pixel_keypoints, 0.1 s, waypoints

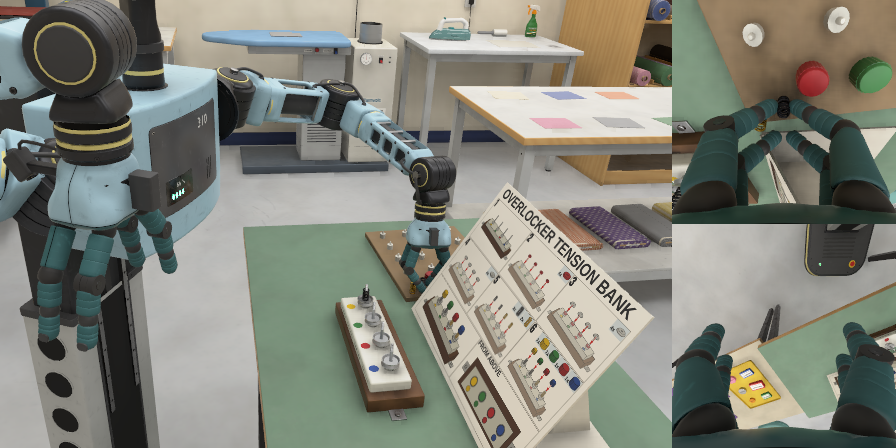R -205 61 566, -5 90 44, 28 -41 87, 112, tips 19 -66 131, 19 66 131, -19 66 131, -19 -66 131. L 177 118 1214, -3 97 25, 100 0 10, 9, tips 18 12 131, 19 -13 131, -19 -10 130, -19 10 130. Base. Camera 660, 5 -90 -44

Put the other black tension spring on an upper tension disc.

R264416500 L591500501593587500582587500t500496499i500504498m500502500r500498500 B500500500
